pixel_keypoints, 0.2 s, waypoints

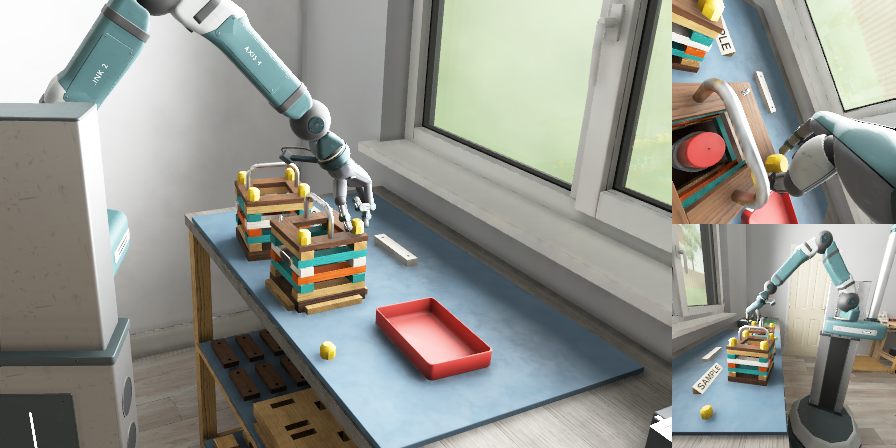R 41 -3 1412, 11 99 10, 69 -15 71, 20, tips 16 22 125, 15 71 125, 7 44 74. Base. Camera 714, 3 -92 -38

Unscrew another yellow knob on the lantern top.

R527409482513496504528495494t500501500i500499500m500500500 B500500500
